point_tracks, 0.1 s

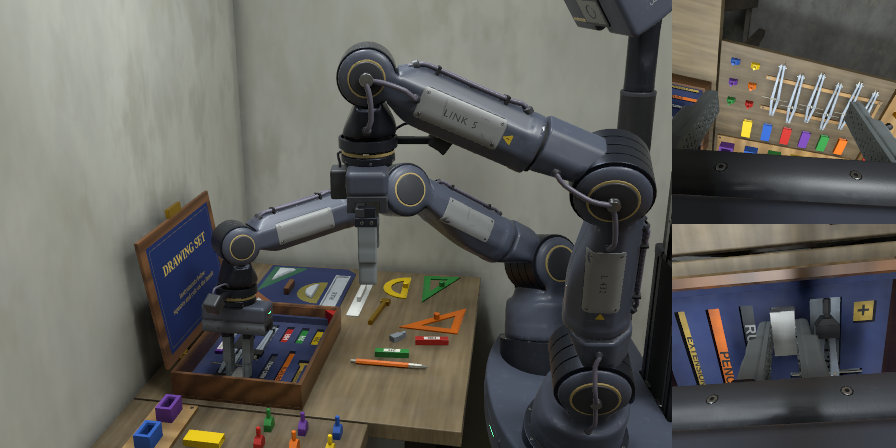R -166 250 1315, 0 98 20, -98 -5 22, 19. L 42 39 955, 3 94 33, -8 33 -94, 110. Base. Camera 695, -3 -94 -33
0: (236.1, 301.7, 1.291)
1: (248.6, 370.0, 1.311)
2: (227.1, 368.0, 1.319)
10: (367.2, 160.4, 0.916)
11: (366.7, 274.8, 0.894)
12: (370.3, 236.1, 1.017)
base: (0.000, 0.000, 0.000)

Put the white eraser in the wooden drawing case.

0: (236.8, 304.4, 1.292)
1: (247.2, 372.4, 1.313)
2: (230.0, 370.8, 1.319)
10: (367.2, 160.5, 0.916)
11: (366.5, 274.9, 0.894)
12: (370.1, 236.2, 1.017)
